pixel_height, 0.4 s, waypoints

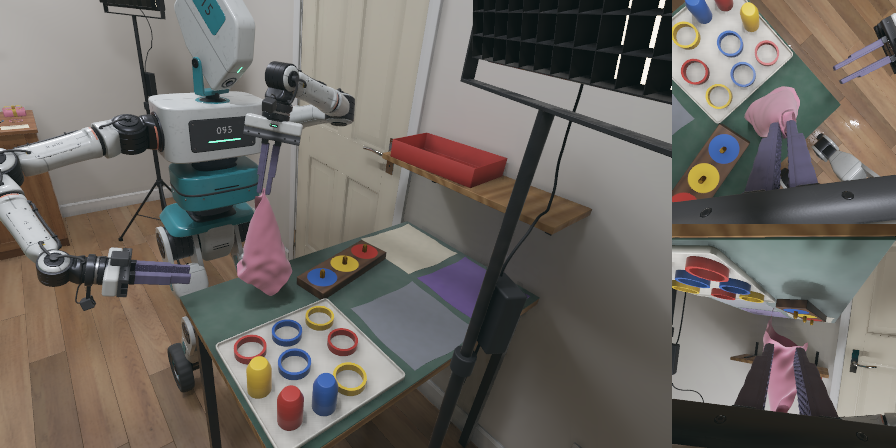R -324 580 756, 90 25 35, -37 0 93, 26. L -145 381 854, -13 97 -22, -99 -14 -4, 9. Base. Camera 723, 4 48 88, 100 -8 0

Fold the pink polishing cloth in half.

R188272144500503500500 L264188341504469505497 B500500500
